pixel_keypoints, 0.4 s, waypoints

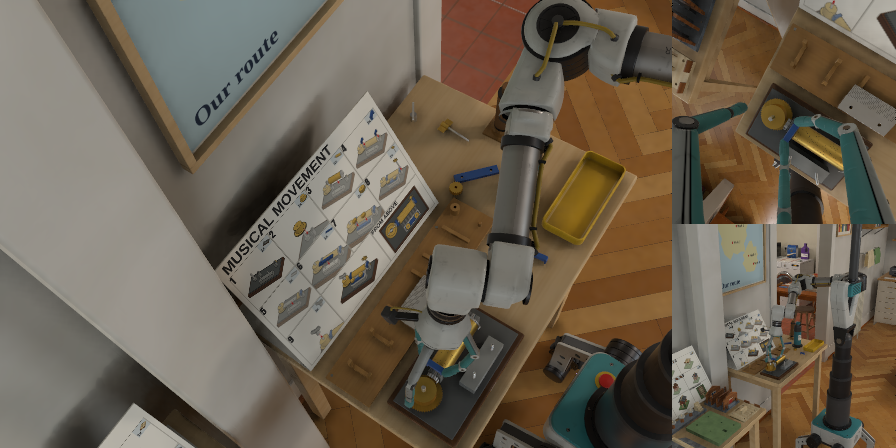R 161 246 1257, 0 60 80, 58 -65 49, 64, tips 0 -69 199, 21 13 200, -20 12 200. Base. Camera 2134, -12 -45 -88

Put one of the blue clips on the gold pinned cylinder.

R602673509584745513605699506i489498497m512499497 B500500500
